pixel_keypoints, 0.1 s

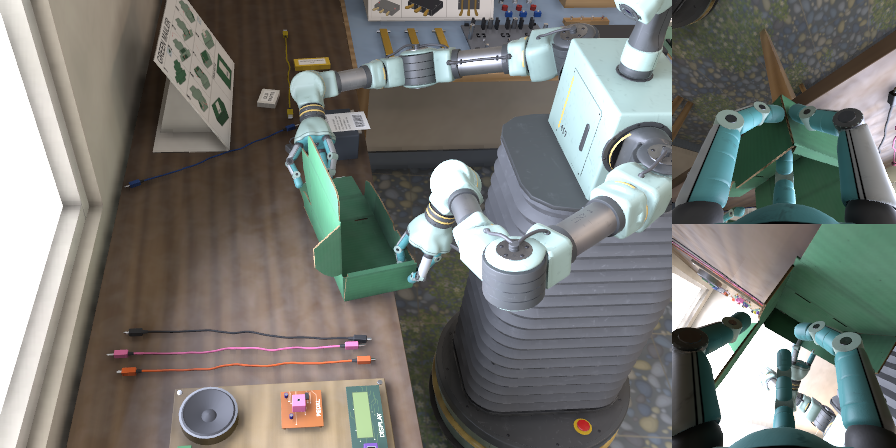R -36 -96 1563, 12 95 -29, 97 -5 23, 44, tips 0 -47 147, 19 11 147, -19 11 147. L 156 101 1431, -28 74 61, -1 63 -77, 6, tips 0 15 143, 9 -3 142, -8 -4 142. Base. Camera 1892, 3 -72 -69

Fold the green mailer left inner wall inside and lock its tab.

R487327496482399497505397495t500503500i496498500m503498500 L595508500575577502574567499t500493496i495499498m507507495 B500500500
